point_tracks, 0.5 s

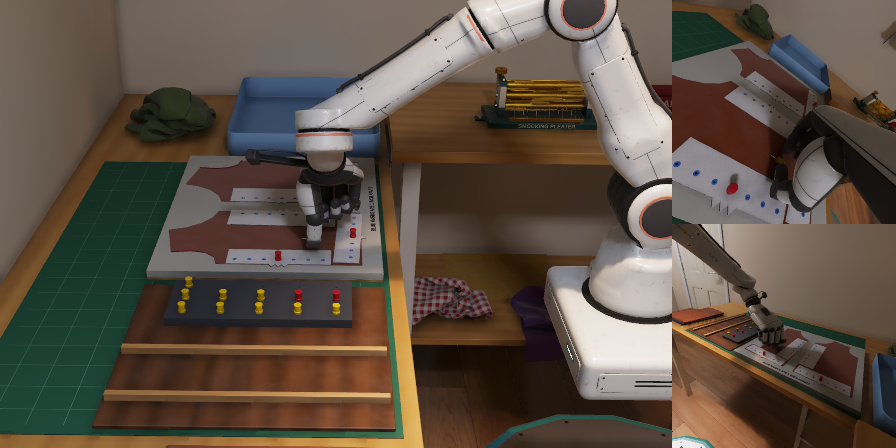R -36 25 1617, -2 89 45, 6 -45 89, 9, tips 24 45 155, 25 88 157, 9 61 105, -14 57 94, -30 56 85. Base. Camera 785, 1 -89 -46
0: (315.2, 175.9, 1.562)
1: (314.0, 241.0, 1.604)
2: (315.3, 233.5, 1.629)
3: (0.024, 0.045, 0.155)
4: (0.025, 0.088, 0.157)
5: (0.009, 0.061, 0.105)
6: (-0.014, 0.057, 0.094)
7: (-0.030, 0.056, 0.085)
base: (0.000, 0.000, 0.000)

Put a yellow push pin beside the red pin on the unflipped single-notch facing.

0: (315.4, 181.8, 1.567)
1: (314.2, 246.6, 1.609)
2: (315.5, 239.0, 1.635)
3: (0.025, 0.045, 0.155)
5: (0.008, 0.061, 0.106)
7: (-0.030, 0.056, 0.084)
